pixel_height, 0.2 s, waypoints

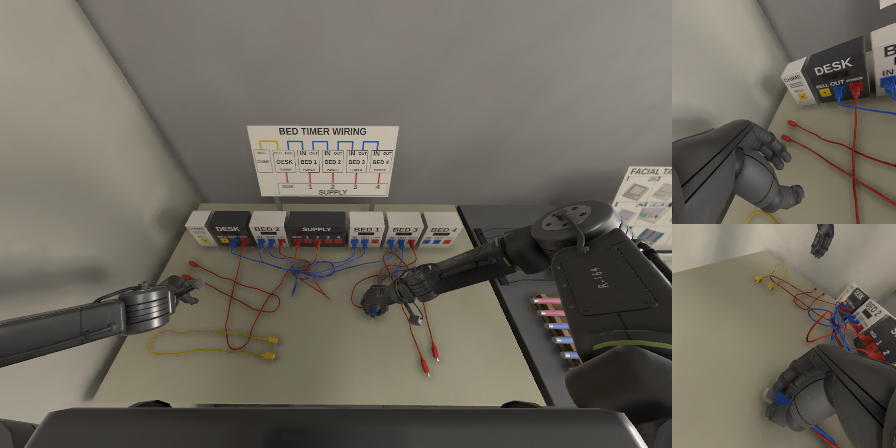R 112 691 226, -3 99 -14, -97 0 24, 14, tips 13 24 105, 18 50 106, 3 51 106, -10 50 102, -23 50 92. L -379 572 231, 10 99 10, 71 0 -71, 28, tips 13 -19 104, 17 -60 105, 3 -59 105, -11 -60 102, -23 -62 91. Base. Head 0 50. Camera 705, 0 77 64, 100 0 0

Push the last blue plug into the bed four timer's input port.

R374312025500500500486t501520494i499491497m500493497r500497499l500496500 L191294133500500500501t500500500i501500500m500500499r500500500l500500500 B500501501 E500500
